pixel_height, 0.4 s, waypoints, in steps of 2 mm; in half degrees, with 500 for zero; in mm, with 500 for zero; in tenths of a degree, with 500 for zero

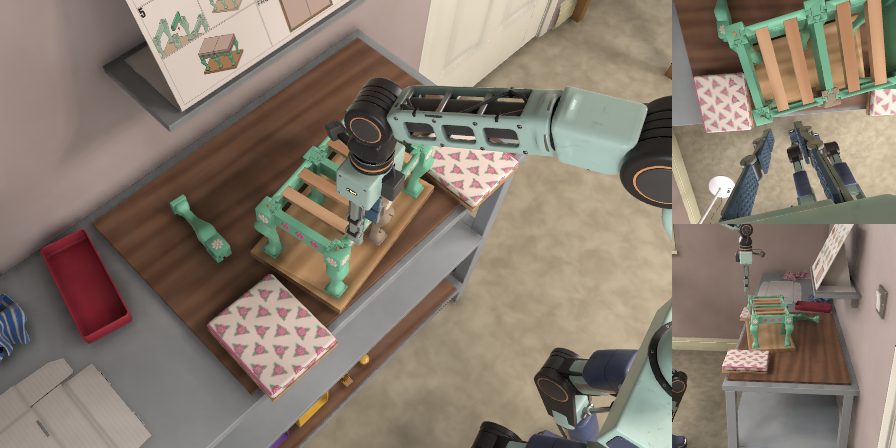R 66 937 572, 0 100 1, 58 -1 82, 38. Base. Camera 1966, 2 85 52, 100 -2 0

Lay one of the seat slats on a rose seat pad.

R363222514500500500500 B592492498
